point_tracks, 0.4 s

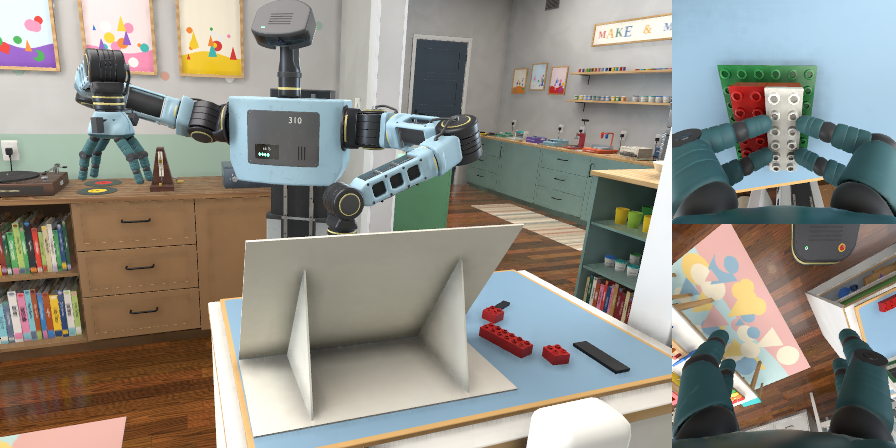R -472 -106 1002, -3 96 28, 98 8 -16, 112, tips 19 -66 131, 19 66 131, -19 66 131, -19 -66 131. L 7 166 987, -3 96 27, -100 -1 -7, 20, tips 19 18 108, 19 -18 108, -19 -18 108, -19 18 108. Base. Camera 460, 3 -96 -27
0: (109.4, 116.4, 0.969)
1: (87.4, 171.9, 1.012)
2: (143.3, 175.6, 0.991)
3: (0.019, -0.066, 0.131)
4: (0.019, 0.066, 0.131)
5: (-0.019, 0.066, 0.131)
6: (-0.019, -0.066, 0.131)
10: (340.5, 247.9, 0.955)
11: (329.0, 301.8, 0.986)
12: (347.9, 301.8, 0.989)
13: (0.019, 0.018, 0.108)
14: (0.019, -0.018, 0.108)
15: (-0.019, -0.018, 0.108)
16: (-0.019, 0.018, 0.108)
base: (0.000, 0.000, 0.000)

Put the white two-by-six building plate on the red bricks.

0: (109.3, 116.5, 0.969)
1: (87.4, 171.9, 1.012)
2: (143.3, 175.7, 0.991)
10: (340.9, 247.5, 0.955)
11: (329.1, 301.4, 0.986)
12: (348.8, 301.4, 0.989)
13: (0.019, 0.019, 0.108)
14: (0.019, -0.019, 0.108)
15: (-0.019, -0.019, 0.108)
16: (-0.019, 0.019, 0.108)
